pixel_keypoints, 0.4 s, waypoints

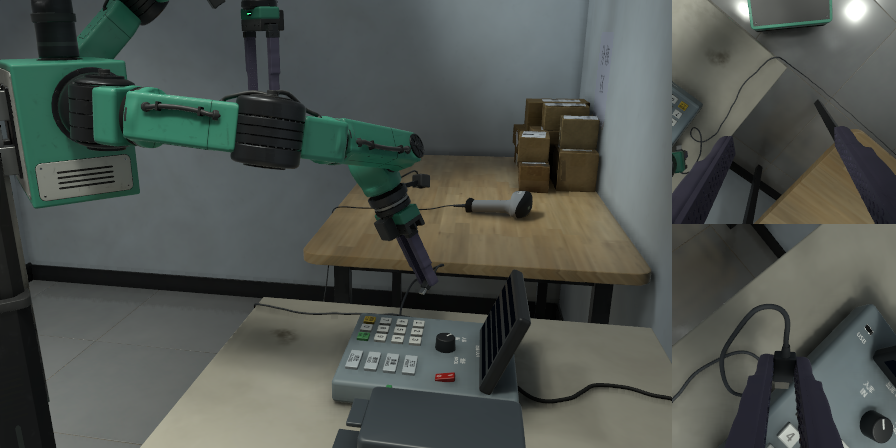R 160 94 1076, 44 87 23, 47 -1 -88, 16. L -134 -254 1126, 2 95 30, -53 -24 81, 80. Camera 513, -2 -95 -30

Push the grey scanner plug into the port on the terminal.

R570501476613576461617579472 L424192500416292500439297500
